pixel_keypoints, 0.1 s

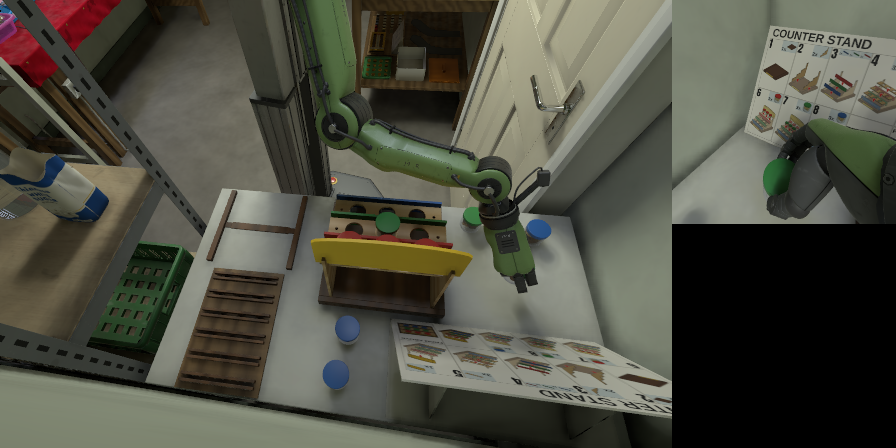R 378 87 667, 49 38 78, 1 90 -44, 45, tips 15 16 124, 24 75 125, 6 76 125, -10 41 57. Base. Camera 741, -6 -52 -85

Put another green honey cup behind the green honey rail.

R667509483671525478676560487t500512498i499495499m500495498r500500500 B500500500
